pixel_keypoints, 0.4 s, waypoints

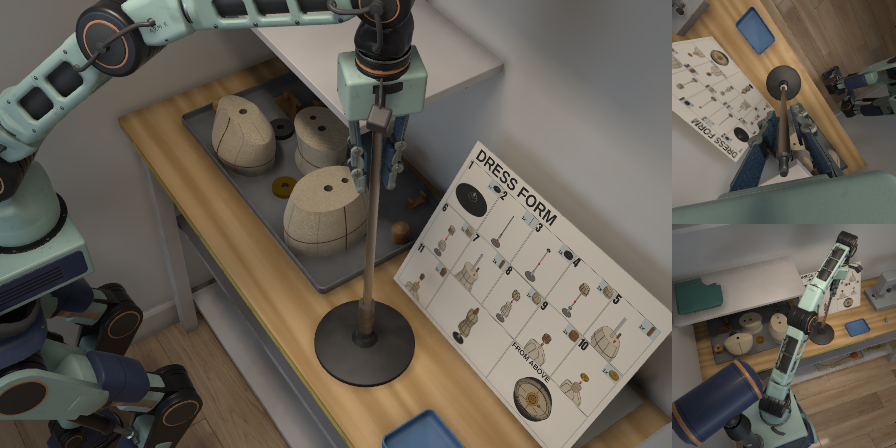R 51 -66 1073, -1 66 75, -98 14 -14, 26. Base. Camera 1168, 1 -66 -75

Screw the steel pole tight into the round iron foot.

R542320501546423499531426502 B500500500
